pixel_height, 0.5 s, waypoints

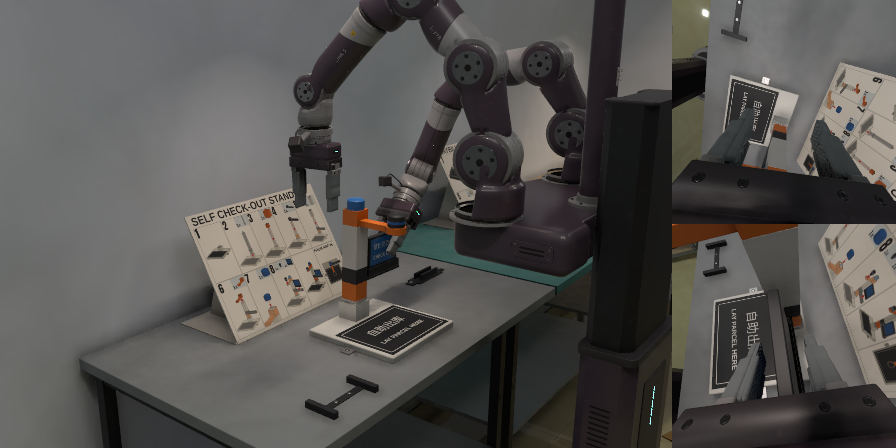R 101 515 1611, -45 71 -54, -77 0 64, 46. L -44 352 1402, 0 100 -1, -84 0 55, 67. Base. Camera 676, 0 27 96, 100 1 0

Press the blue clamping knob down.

R390222213500511499500 L316202325
